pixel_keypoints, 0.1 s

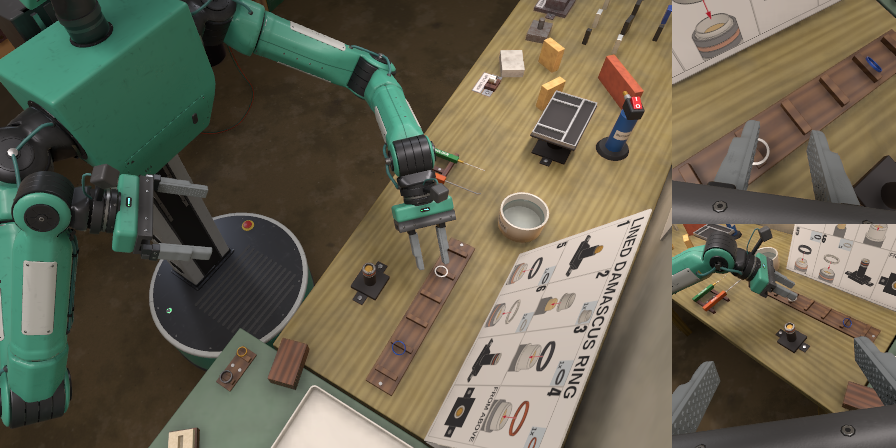R -208 -5 766, 89 11 45, 20 79 -58, 110. L 190 71 980, 22 96 18, -97 23 -4, 40. Camera 939, -11 -56 -82

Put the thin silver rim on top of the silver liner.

R281480500 L593471513590563514618552513
